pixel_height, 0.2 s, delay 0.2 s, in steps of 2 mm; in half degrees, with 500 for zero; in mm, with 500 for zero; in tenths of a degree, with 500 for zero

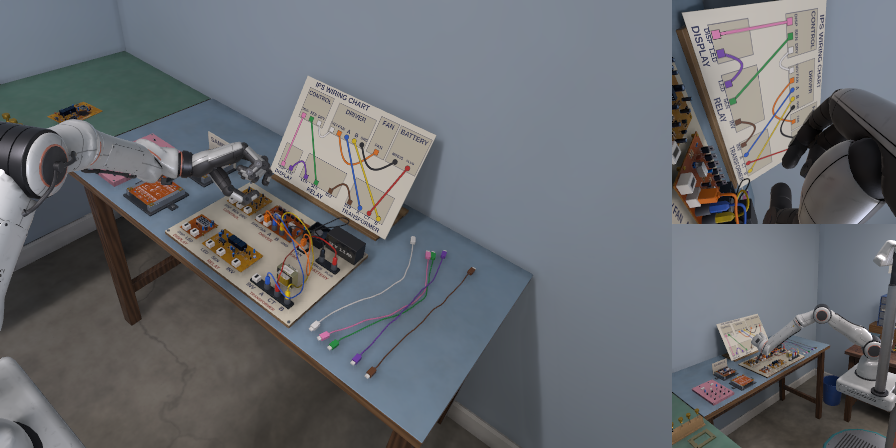R -101 770 968, 80 55 -23, 50 -40 77, 8, tips 24 45 155, 25 88 156, 9 62 105, -14 57 93, -30 56 84. Base. Camera 1719, 7 66 74, 99 -11 0

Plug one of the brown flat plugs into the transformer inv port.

R276188487529488515501t500500500i500500500m500500500r500500500l500500499 B500500500
